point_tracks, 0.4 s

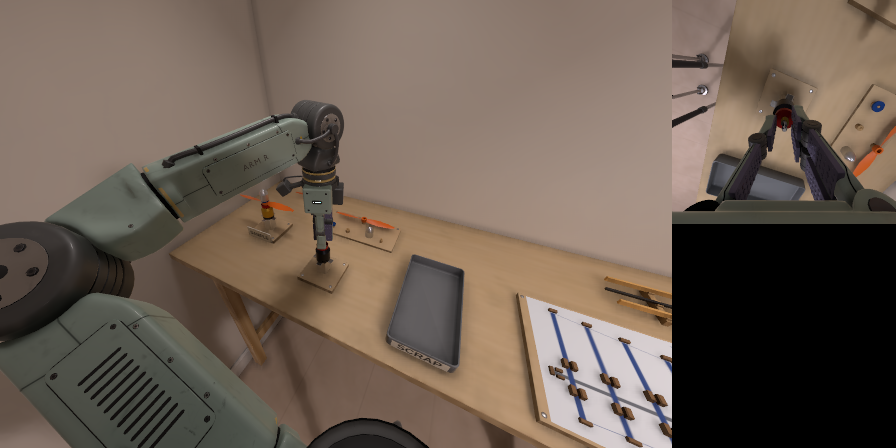R -32 32 518, 0 80 60, 7 -59 80, 19. Base. Head 18 37. Camera 462, 0 -80 -61
0: (319.1, 190.7, 0.447)
1: (320.3, 242.4, 0.503)
2: (322.4, 231.6, 0.534)
base: (0.000, 0.000, 0.000)
head: (0.322, 0.652)

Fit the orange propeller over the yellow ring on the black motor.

0: (326.2, 171.8, 0.448)
1: (325.6, 227.2, 0.498)
2: (329.1, 214.2, 0.540)
